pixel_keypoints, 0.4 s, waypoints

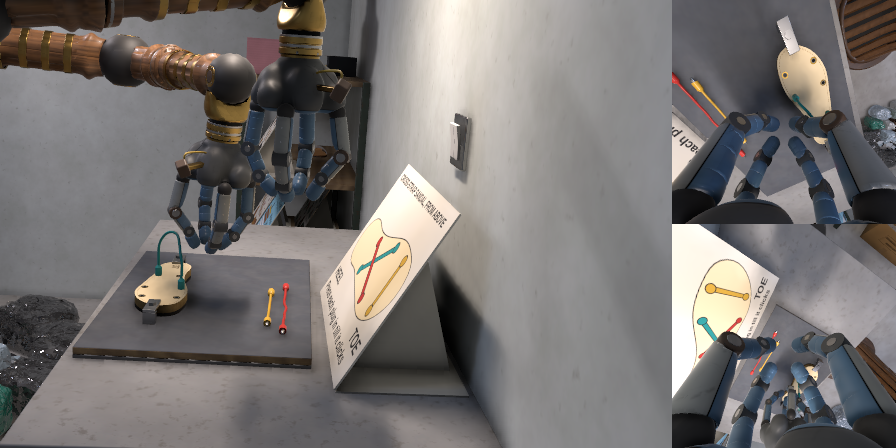R -61 -54 1056, -7 97 23, -97 -11 19, 38, tips 0 -29 179, 29 0 179, 0 28 179, -28 0 179. L -223 27 1294, -18 94 28, -92 -6 -40, 26, tips 0 23 178, 22 0 178, 0 -22 178, -23 0 178. Camera 468, 7 -97 -23

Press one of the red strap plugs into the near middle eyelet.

R462317501478446500436439501t500500500i500500500m500500500r500500500 L429441541411539532434535541t500501501i501500501m500498501r499500501
